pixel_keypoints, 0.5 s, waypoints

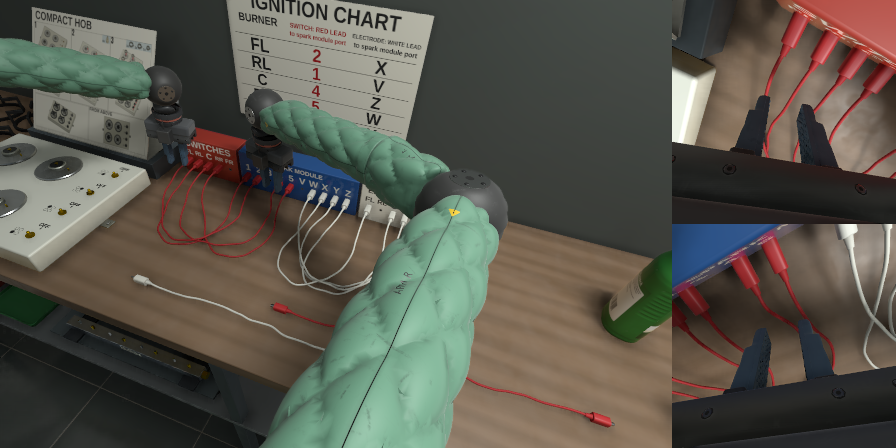R -167 -103 911, -6 71 70, 85 41 -34, 28. L -439 -180 966, -14 70 70, 99 17 3, 28. Base. Camera 663, 7 -72 -69

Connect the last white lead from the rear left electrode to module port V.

R476452383471502400480521384 L318387418340445430320449414 B500500500
